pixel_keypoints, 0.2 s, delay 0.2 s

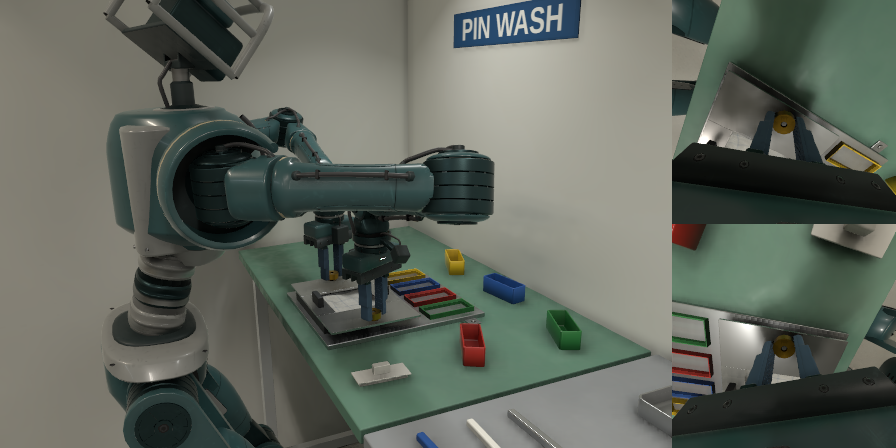R 70 160 1033, 4 96 27, -71 22 -67, 28. L -10 107 1237, 3 96 27, 77 -20 61, 27. Base. Camera 484, -4 -96 -27

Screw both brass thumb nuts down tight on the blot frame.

R535535500538618512535638487 L493493501498563511492577489 B500500500
